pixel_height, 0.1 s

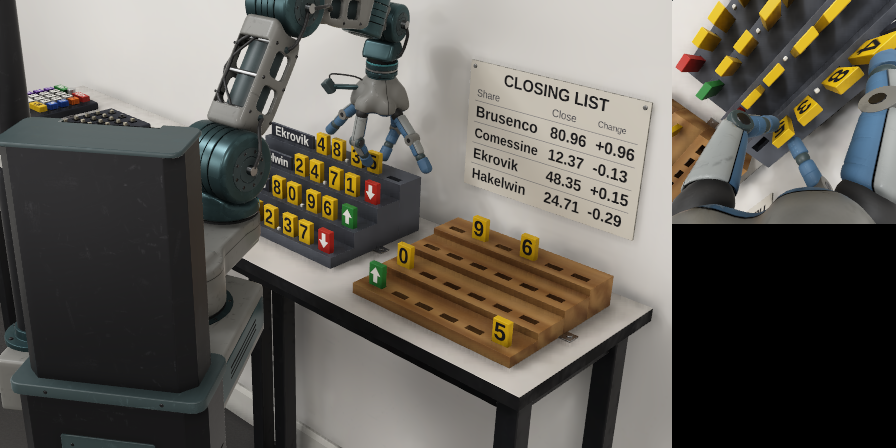R 81 660 1775, -3 100 4, 71 0 70, 23, tips 0 -21 158, 124 0 138, 0 21 158, -124 0 138. Base. Camera 764, 0 41 91, 100 -1 0

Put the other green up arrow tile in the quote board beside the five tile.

R375153106500500500499t500500500i500500500m500500500 B500500500
